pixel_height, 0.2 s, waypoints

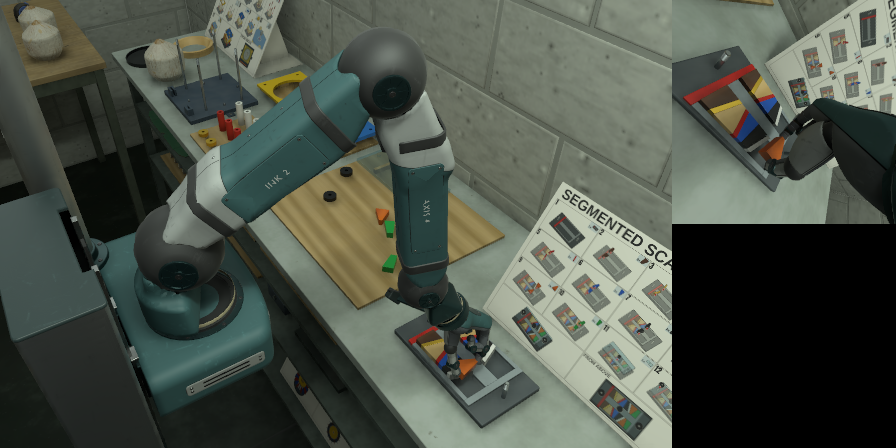R 217 871 637, 5 95 -30, 83 12 54, 24, tips 15 19 124, 15 71 126, 7 45 63. Base. Camera 939, -1 65 76, 100 2 0

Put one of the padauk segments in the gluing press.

R468372047499501499485t500509499i501492498m500500500 B500500500
